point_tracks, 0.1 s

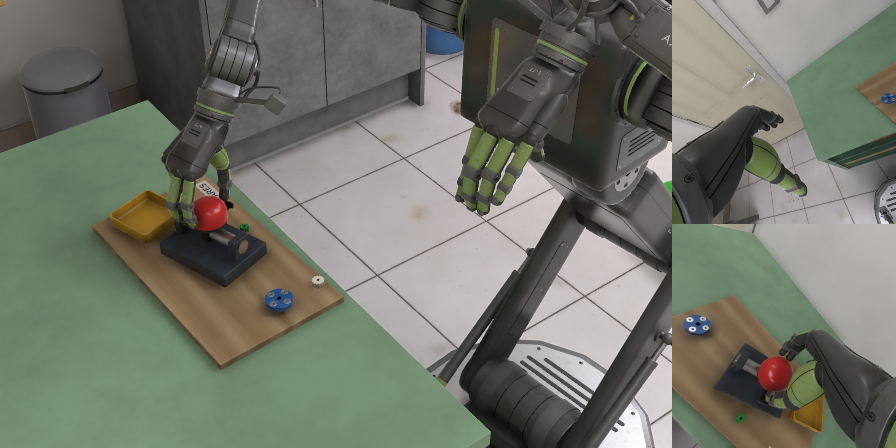R -199 -28 1494, 3 77 63, -61 52 -60, 60, tips 17 8 124, 24 83 125, 6 82 126, -10 43 56, -22 42 51. L 188 -57 1107, 3 77 63, 76 -43 48, 96, tips 15 12 123, 21 -106 124, 4 -106 125, -13 -107 122, -28 -104 102. Base. Camera 1847, -3 -77 -63
0: (194.4, 139.5, 1.418)
1: (221.9, 191.7, 1.518)
2: (185.9, 218.1, 1.470)
3: (0.017, 0.008, 0.124)
4: (0.024, 0.083, 0.125)
5: (0.006, 0.082, 0.126)
6: (-0.010, 0.043, 0.056)
7: (-0.022, 0.042, 0.051)
10: (510.3, 80.5, 1.031)
11: (535.7, 152.3, 1.135)
12: (465.8, 193.7, 1.079)
13: (0.015, 0.012, 0.123)
14: (0.021, -0.106, 0.124)
15: (0.004, -0.106, 0.125)
16: (-0.013, -0.107, 0.122)
17: (-0.028, -0.104, 0.102)
base: (0.000, 0.000, 0.000)

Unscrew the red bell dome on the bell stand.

0: (194.4, 138.3, 1.417)
1: (228.5, 192.5, 1.512)
2: (179.4, 214.8, 1.473)
3: (0.015, 0.006, 0.124)
4: (0.024, 0.088, 0.125)
5: (0.006, 0.087, 0.125)
6: (-0.010, 0.041, 0.061)
7: (-0.021, 0.040, 0.056)
10: (510.7, 80.2, 1.031)
11: (536.0, 152.0, 1.135)
12: (466.1, 193.4, 1.079)
